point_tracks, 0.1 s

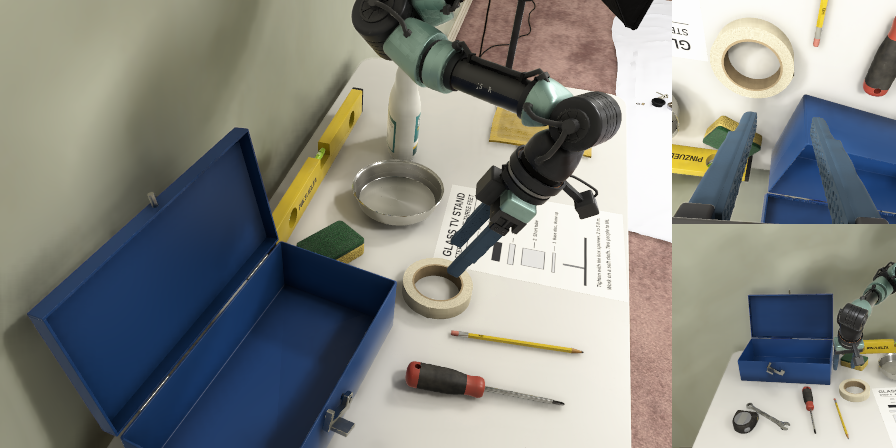R 164 38 828, -42 61 67, -21 65 -73, 46. Camera 711, 0 -75 -67
0: (513.3, 193.9, 0.747)
1: (459.6, 235.1, 0.852)
2: (456.2, 269.1, 0.804)

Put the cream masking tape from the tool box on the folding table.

done
